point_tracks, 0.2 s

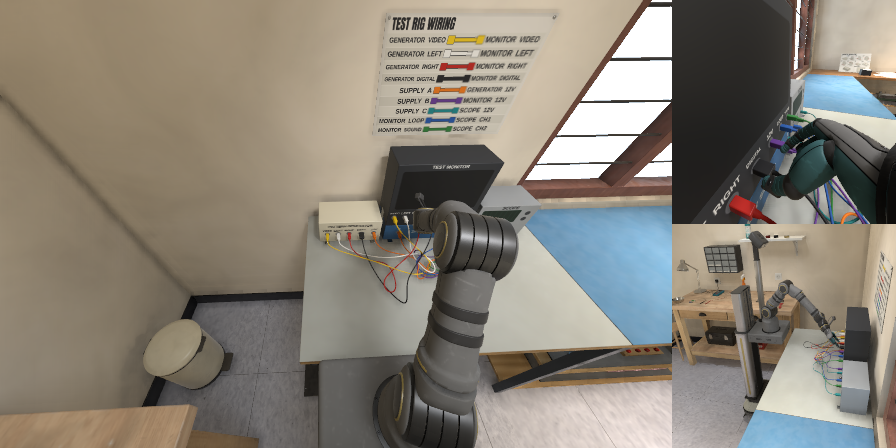R 352 -21 815, -2 1 100, 100 -1 2, 24, tips 13 16 104, 13 67 106, 6 37 56. Base. Head -3 45. Camera 718, 0 -71 -71
0: (449.0, 215.8, 0.695)
1: (425.8, 217.3, 0.815)
2: (437.7, 217.1, 0.815)
3: (0.013, 0.016, 0.104)
4: (0.013, 0.067, 0.106)
5: (0.006, 0.037, 0.056)
base: (0.000, 0.000, 0.000)
head: (-0.053, 0.784)

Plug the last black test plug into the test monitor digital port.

0: (449.5, 220.5, 0.640)
1: (424.2, 220.7, 0.759)
2: (438.3, 220.6, 0.760)
3: (0.013, 0.011, 0.104)
4: (0.013, 0.068, 0.106)
5: (0.005, 0.037, 0.061)
head: (-0.055, 0.784)
